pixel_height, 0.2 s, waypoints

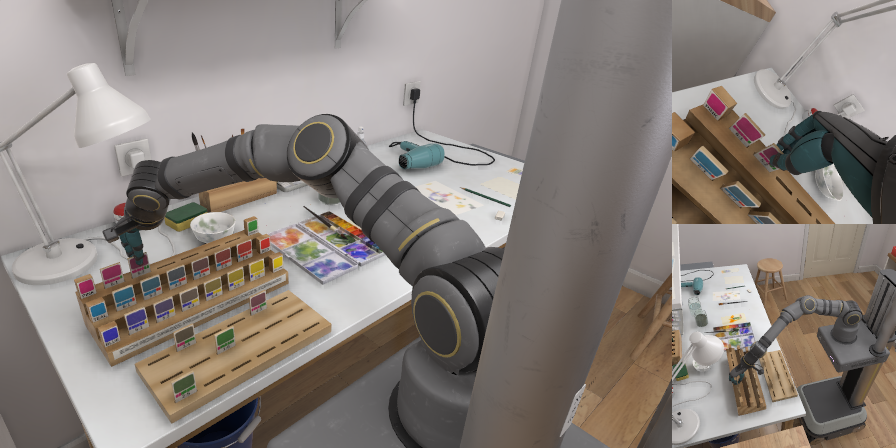R -362 514 767, 1 100 3, -70 -2 72, 1, tips 13 33 105, 17 47 105, 4 46 106. Base. Camera 634, 1 49 87, 100 -2 0

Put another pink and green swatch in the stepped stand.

R137258118500500500502t500499500i500502500m500502500 B500500500
